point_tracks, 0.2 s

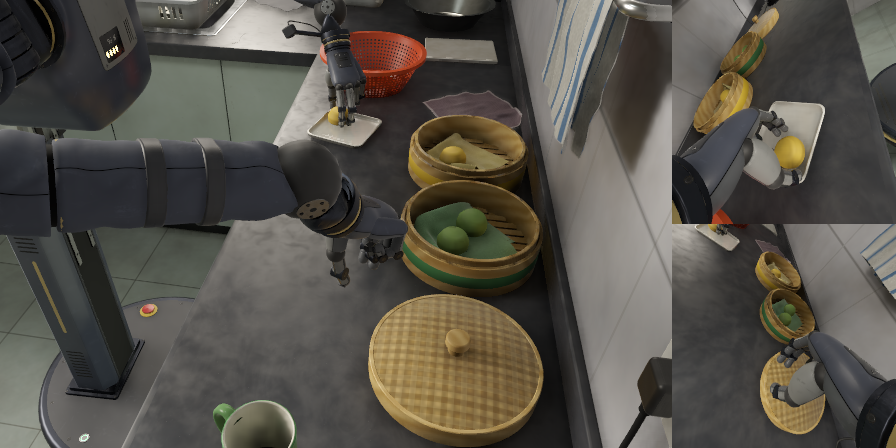R 27 54 722, -1 77 63, 67 -47 58, 33, tips 15 23 124, 24 70 125, 7 71 125, -10 40 66, -21 39 60. L 7 -255 1304, -1 78 63, -34 -59 73, 64, tips 15 -7 124, 24 -86 126, 6 -87 125, -10 -41 66, -22 -39 60. Base. Camera 648, 0 -78 -63
0: (359.3, 189.0, 0.646)
1: (342.3, 276.6, 0.707)
2: (369.3, 255.4, 0.737)
3: (0.015, 0.023, 0.124)
4: (0.024, 0.070, 0.125)
5: (0.007, 0.071, 0.125)
6: (-0.010, 0.040, 0.066)
7: (-0.021, 0.039, 0.060)
10: (338.8, 61.7, 1.228)
11: (332.1, 103.6, 1.335)
12: (344.7, 120.3, 1.273)
13: (0.015, -0.007, 0.124)
14: (0.024, -0.086, 0.126)
15: (0.006, -0.087, 0.125)
16: (-0.010, -0.041, 0.066)
17: (-0.022, -0.039, 0.060)
base: (0.000, 0.000, 0.000)

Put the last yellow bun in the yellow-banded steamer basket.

0: (359.4, 189.0, 0.646)
1: (342.3, 276.7, 0.706)
2: (369.4, 255.5, 0.737)
10: (338.8, 61.6, 1.228)
11: (333.4, 105.2, 1.328)
12: (343.4, 118.4, 1.279)
13: (0.015, -0.020, 0.124)
14: (0.024, -0.075, 0.126)
15: (0.006, -0.075, 0.125)
17: (-0.021, -0.039, 0.060)
